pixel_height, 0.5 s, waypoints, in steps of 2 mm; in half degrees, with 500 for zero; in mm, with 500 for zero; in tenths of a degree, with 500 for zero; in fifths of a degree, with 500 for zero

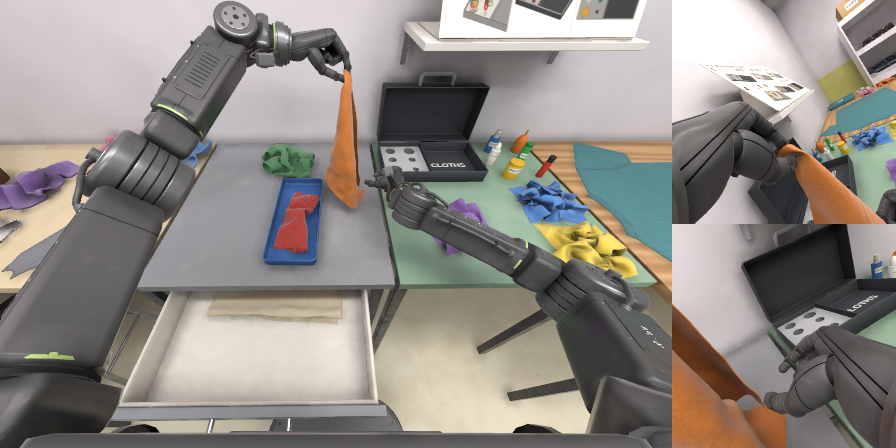R 100 404 515, -66 45 60, 67 0 74, 16, tips 13 19 105, 13 59 105, 5 36 63, -8 33 55, -18 33 50. L 18 164 539, 66 75 6, -70 64 -32, 0, tips 12 -34 103, 15 -44 103, 5 -38 53, -8 -36 47, -18 -35 43. Base. Head 0 49. Camera 1267, 0 75 66, 100 0 0

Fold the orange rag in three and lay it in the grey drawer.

R364178426t500500500i500500500m500500500r500500500l500500501 L344074551t502492497i501509496m500500500r500500500l500500500
